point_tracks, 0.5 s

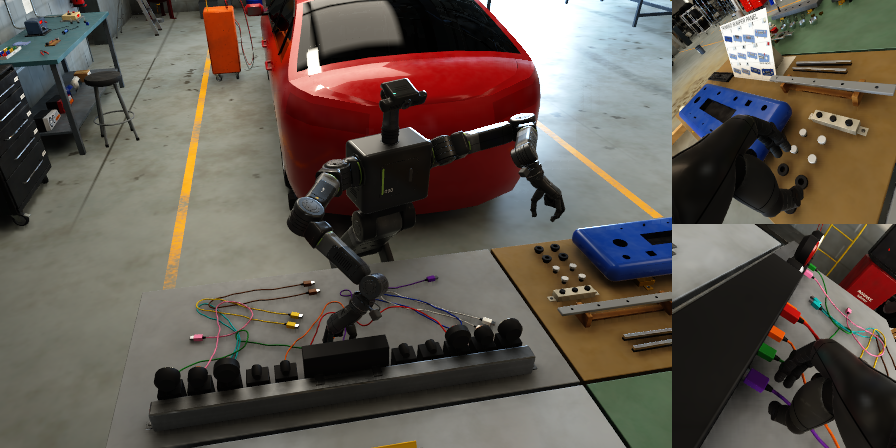R 17 370 1526, 5 90 43, -99 11 -12, 24, tips 15 28 124, 23 66 125, 7 67 125, -10 40 66, -21 39 59. L 718 -30 1779, -3 90 44, -89 -22 39, 45, tips 15 -17 124, 23 -76 125, 6 -77 125, -10 -40 66, -22 -39 60. Base. Camera 1191, -3 -84 -55
0: (338.8, 314.4, 1.474)
1: (347.9, 346.7, 1.529)
2: (333.4, 348.8, 1.524)
3: (0.015, 0.028, 0.124)
4: (0.023, 0.066, 0.125)
5: (0.007, 0.067, 0.125)
6: (-0.010, 0.040, 0.066)
7: (-0.021, 0.039, 0.059)
10: (550.6, 182.0, 1.726)
11: (533.3, 212.4, 1.791)
12: (553.0, 216.4, 1.766)
13: (0.015, -0.017, 0.124)
14: (0.023, -0.076, 0.125)
15: (0.006, -0.077, 0.125)
16: (-0.010, -0.040, 0.066)
17: (-0.022, -0.039, 0.060)
base: (0.000, 0.000, 0.000)

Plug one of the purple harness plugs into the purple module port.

0: (339.4, 315.5, 1.473)
1: (345.8, 348.2, 1.527)
2: (336.5, 349.5, 1.524)
3: (0.015, 0.036, 0.124)
4: (0.023, 0.058, 0.125)
5: (0.007, 0.056, 0.126)
7: (-0.021, 0.039, 0.060)
10: (550.5, 181.9, 1.726)
11: (533.3, 212.4, 1.791)
12: (552.9, 216.3, 1.766)
14: (0.024, -0.076, 0.125)
17: (-0.021, -0.039, 0.060)
